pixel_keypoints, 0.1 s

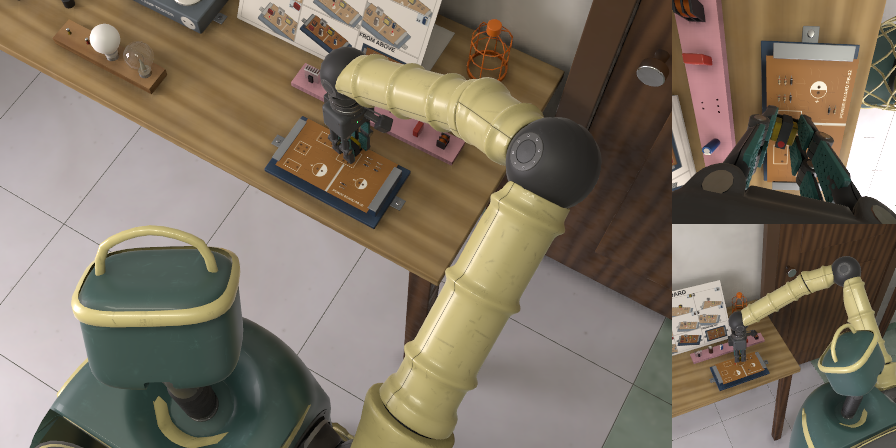R 29 -152 1704, 5 42 90, -72 64 -26, 27. Camera 2360, -5 -41 -91

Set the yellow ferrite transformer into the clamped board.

R510332499518372499507393499
